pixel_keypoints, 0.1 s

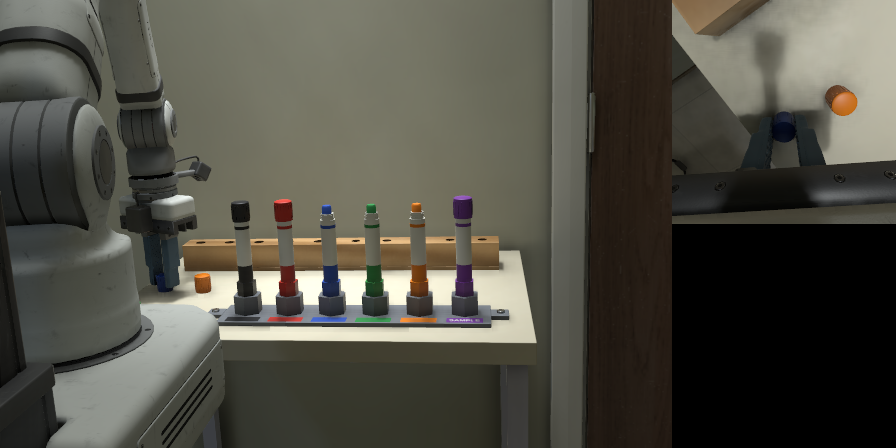R -252 78 1198, 6 97 22, 82 8 -57, 22. Base. Camera 353, -5 -97 -23

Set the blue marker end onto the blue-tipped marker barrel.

R320431493319551489340552498 B500500500
